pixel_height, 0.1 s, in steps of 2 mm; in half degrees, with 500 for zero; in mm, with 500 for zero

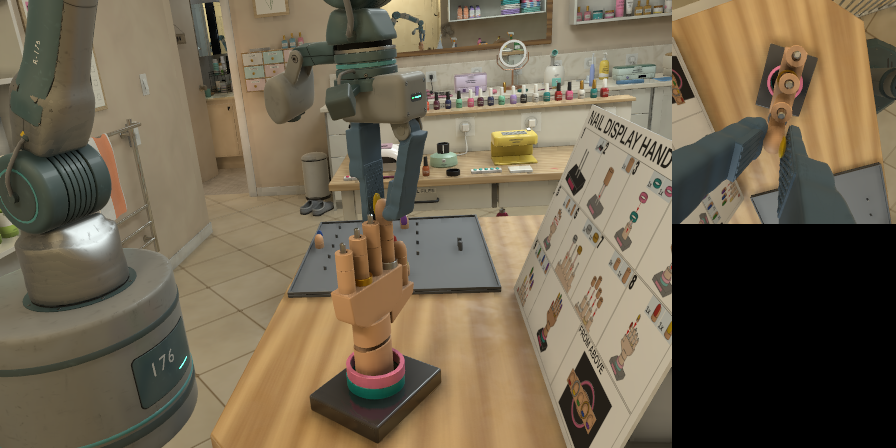R 29 189 583, 0 100 -1, -75 1 67, 17. Camera 1291, -3 33 95, 100 10 0

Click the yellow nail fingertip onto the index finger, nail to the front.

R377213549500500500483
